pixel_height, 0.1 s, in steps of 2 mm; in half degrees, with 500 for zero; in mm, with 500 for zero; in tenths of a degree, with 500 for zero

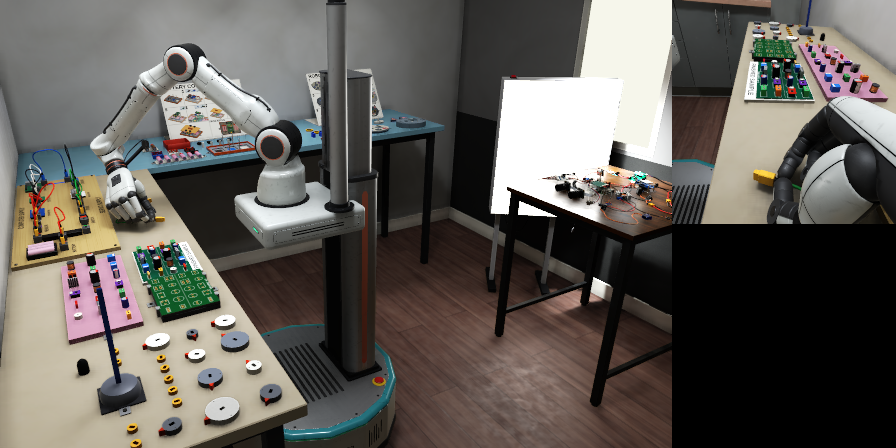R -591 651 1591, 49 87 1, 8 -4 -100, 0, tips 24 56 155, 26 75 157, 9 62 101, -14 57 91, -30 56 82. Base. Camera 1516, -1 39 92, 100 2 0

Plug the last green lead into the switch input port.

R152218436500500500501t503518490i503483488m500500495r500500496l501501496 B500500500
